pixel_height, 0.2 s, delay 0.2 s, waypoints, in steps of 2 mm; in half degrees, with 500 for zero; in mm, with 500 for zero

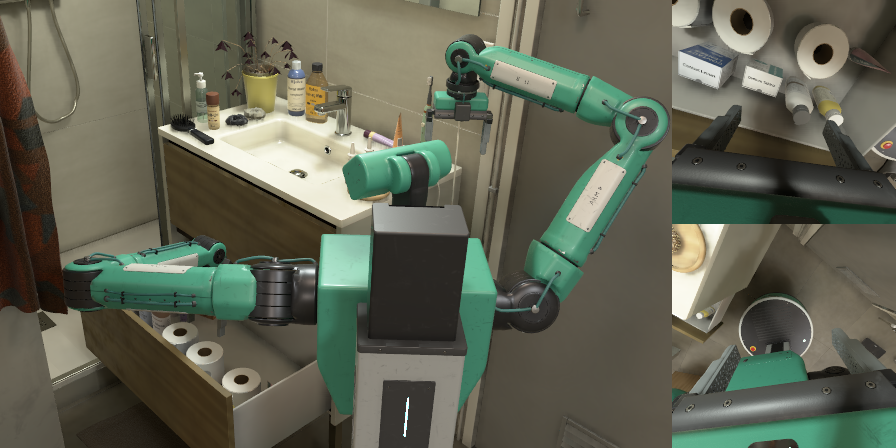R 280 607 1493, 0 100 0, 100 0 -2, 110. L -312 1146 1551, -6 99 -13, 82 -3 -58, 98. Camera 1424, 1 48 88, 100 -3 0

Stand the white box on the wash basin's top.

R455147408500500500500 L201343100479517520500
